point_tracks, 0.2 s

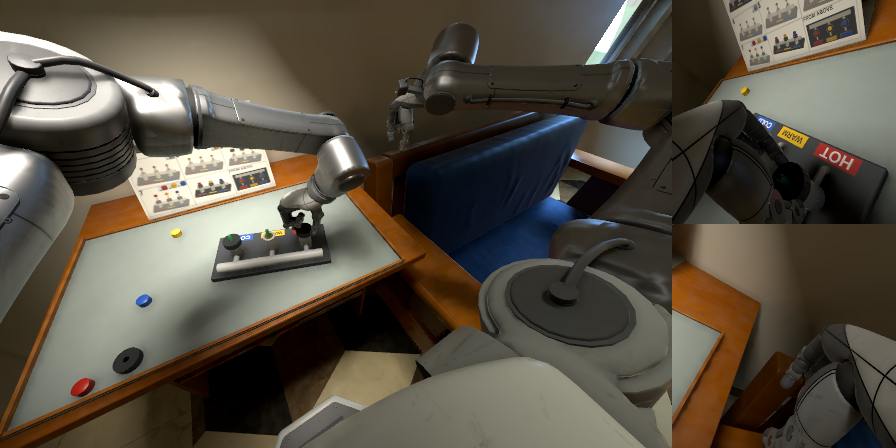R 167 -226 620, 0 71 70, -24 -68 69, 29, tips 14 20 134, 17 82 135, 7 47 80, -11 43 71. L -84 9 577, 0 71 70, 95 21 -22, 22, tips 14 -24 134, 17 -76 135, 7 -47 76, -11 -43 68. Base. Camera 503, 0 -71 -70
0: (404.7, 92.7, 0.536)
1: (399.1, 145.1, 0.603)
2: (391.6, 137.6, 0.637)
3: (0.014, 0.020, 0.134)
4: (0.017, 0.082, 0.135)
5: (0.007, 0.047, 0.080)
6: (-0.011, 0.043, 0.071)
10: (296.8, 188.3, 0.493)
11: (309.8, 228.4, 0.573)
12: (295.0, 224.9, 0.582)
13: (0.014, -0.024, 0.134)
14: (0.017, -0.076, 0.135)
15: (0.007, -0.047, 0.076)
16: (-0.011, -0.043, 0.068)
base: (0.000, 0.000, 0.000)

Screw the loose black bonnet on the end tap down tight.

0: (404.6, 92.7, 0.536)
1: (399.0, 145.1, 0.604)
2: (391.5, 137.5, 0.637)
3: (0.014, 0.019, 0.134)
6: (-0.011, 0.044, 0.071)
10: (296.3, 188.0, 0.493)
11: (305.5, 228.8, 0.571)
12: (298.6, 224.0, 0.583)
13: (0.015, -0.040, 0.130)
14: (0.018, -0.060, 0.131)
15: (0.007, -0.047, 0.073)
16: (-0.011, -0.043, 0.066)
